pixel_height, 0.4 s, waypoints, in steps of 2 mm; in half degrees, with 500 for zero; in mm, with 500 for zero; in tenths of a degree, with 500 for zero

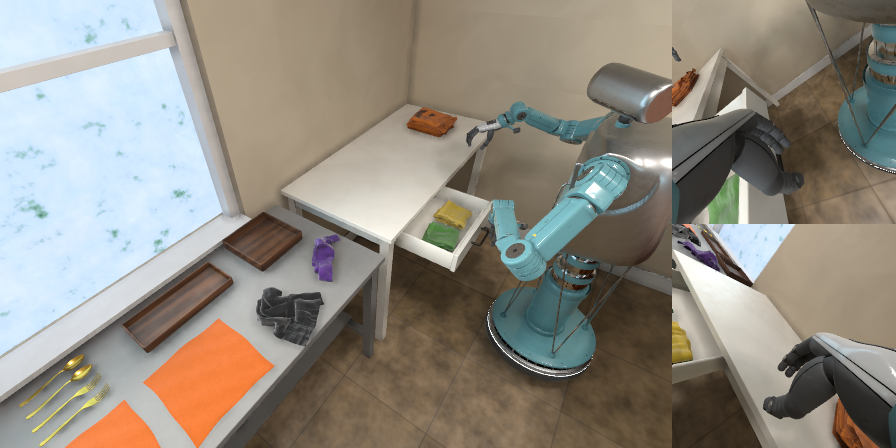R 631 818 1502, -24 97 5, -95 -24 19, 44, tips 15 18 125, 21 76 125, 4 77 125. L 595 992 1029, -6 99 -14, -39 -16 -91, 42, tips 15 -18 124, 21 -75 126, 4 -75 125. Base. Camera 1759, -3 65 76, 100 4 0

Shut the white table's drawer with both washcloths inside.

R475144471500500500499t500500500i500500500m500500500 L492247363503499499499t500500500i500500500m500500500 B500500500
